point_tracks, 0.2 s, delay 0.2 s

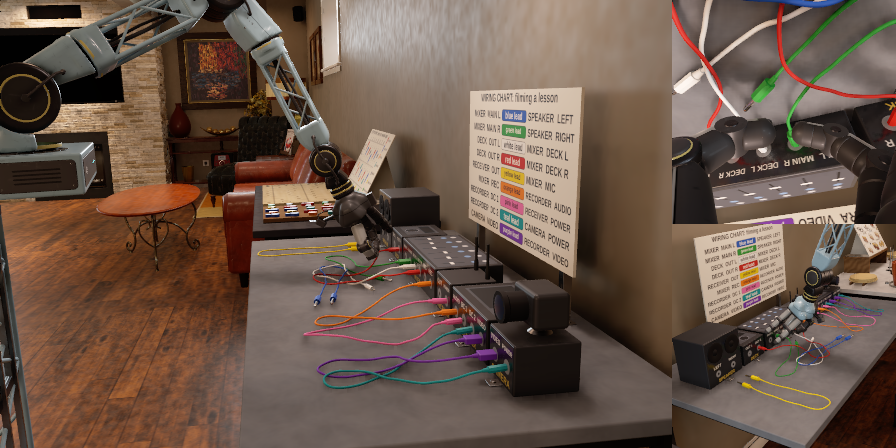R 104 76 1611, 47 86 21, 17 -32 93, 14, tips 0 -20 157, 30 121 161, 0 17 160, -30 125 157. Camera 469, -3 -98 -20
0: (353.9, 212.3, 1.586)
1: (374.4, 254.8, 1.596)
2: (375.9, 250.0, 1.627)
3: (0.000, -0.020, 0.157)
4: (0.030, 0.121, 0.161)
5: (0.000, 0.017, 0.160)
6: (-0.030, 0.125, 0.157)

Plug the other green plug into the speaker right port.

0: (355.8, 218.5, 1.575)
1: (376.6, 261.4, 1.582)
2: (378.6, 256.4, 1.613)
3: (0.000, -0.020, 0.158)
4: (0.030, 0.125, 0.157)
5: (0.000, 0.018, 0.160)
